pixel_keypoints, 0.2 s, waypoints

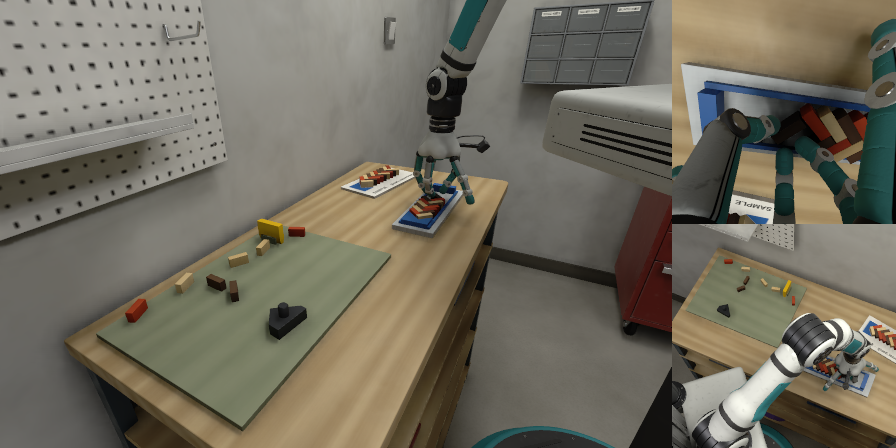R 254 -89 924, 3 89 45, -97 13 -20, 22, tips 0 -20 147, 103 -33 137, 11 15 147, -11 15 147, -103 -34 137. Base. Camera 1207, -3 -89 -45

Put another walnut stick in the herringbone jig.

R597367475603437475583440479t500501500i509497493m501500500r500500500l492498493 B500500500
